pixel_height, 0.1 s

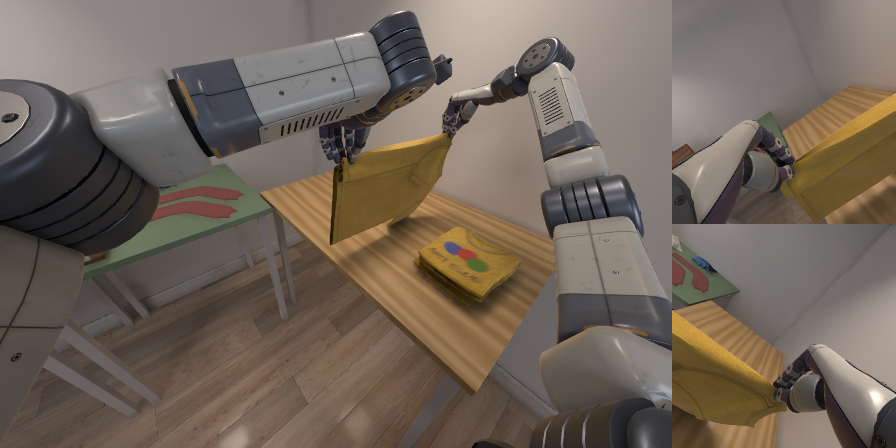R 323 158 677, -14 95 27, -55 -29 78, 0, tips 14 39 125, 22 51 126, 6 53 126, -12 47 122, -28 49 109. L 27 155 464, -1 94 33, 49 29 -82, 0, tips 15 -37 125, 22 -52 126, 5 -52 126, -13 -47 122, -28 -49 109. Base. Head -21 36. Camera 462, 0 58 81, 100 0 0

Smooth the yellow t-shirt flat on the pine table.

R451123323502500501500t506541477i496477489m499488493r500500500 L349145325502502500501t505461479i497523489m500511494r500500500l500499500 B500500500
